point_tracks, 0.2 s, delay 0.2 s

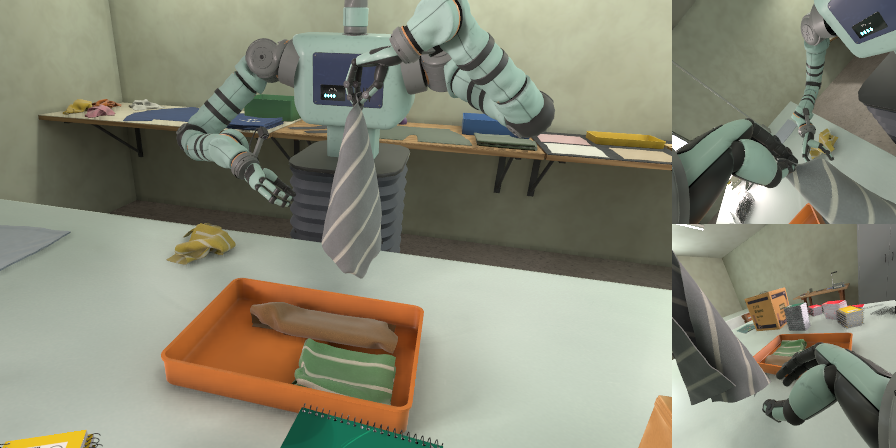R -101 -60 950, 85 51 13, -8 37 -93, 29, tips 13 19 104, 18 60 105, 3 61 105. L 46 -235 837, -27 86 43, 91 38 -19, 0, tips 12 -39 102, 18 -42 105, 7 -46 105. Base. Camera 470, 3 -93 -37
0: (239.8, 166.0, 0.934)
1: (290.4, 191.7, 0.973)
2: (286.4, 198.8, 0.927)
3: (0.013, 0.019, 0.104)
4: (0.018, 0.060, 0.105)
5: (0.003, 0.061, 0.105)
10: (378.4, 34.4, 0.785)
11: (363.8, 101.9, 0.835)
12: (354.1, 98.5, 0.839)
13: (0.012, -0.039, 0.102)
14: (0.018, -0.042, 0.105)
15: (0.007, -0.046, 0.105)
base: (0.000, 0.000, 0.000)

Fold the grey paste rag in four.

0: (245.8, 167.1, 0.927)
1: (297.1, 191.2, 0.968)
2: (294.2, 198.4, 0.922)
3: (0.013, 0.018, 0.104)
4: (0.018, 0.061, 0.105)
5: (0.003, 0.060, 0.105)
10: (378.5, 34.4, 0.785)
11: (363.8, 101.9, 0.835)
12: (354.2, 98.5, 0.839)
13: (0.018, -0.066, 0.084)
14: (0.016, -0.022, 0.092)
15: (0.005, -0.034, 0.099)
